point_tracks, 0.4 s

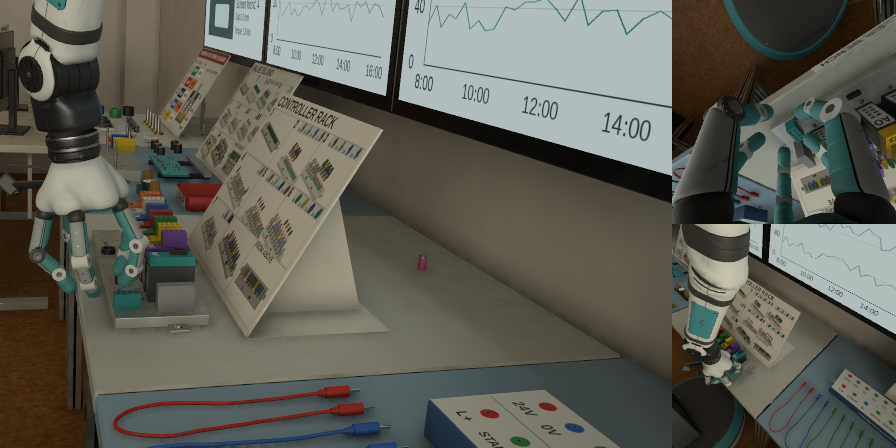R -291 63 987, 8 95 30, 92 -19 35, 52, tips 0 -34 146, 32 -10 146, 20 27 146, -20 27 146, -31 -10 146. Base. Camera 1160, 9 -97 -24
0: (79.6, 180.3, 0.950)
1: (67.2, 281.2, 0.974)
2: (126.8, 268.7, 0.999)
3: (0.000, -0.034, 0.146)
4: (0.032, -0.010, 0.146)
5: (0.020, 0.027, 0.146)
6: (-0.020, 0.027, 0.146)
7: (-0.031, -0.010, 0.146)
base: (0.000, 0.000, 0.000)

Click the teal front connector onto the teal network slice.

0: (81.3, 187.9, 0.954)
1: (67.6, 288.5, 0.978)
2: (129.4, 275.3, 1.004)
3: (0.000, -0.035, 0.146)
4: (0.034, -0.011, 0.147)
5: (0.020, 0.028, 0.146)
6: (-0.021, 0.029, 0.147)
7: (-0.033, -0.011, 0.147)
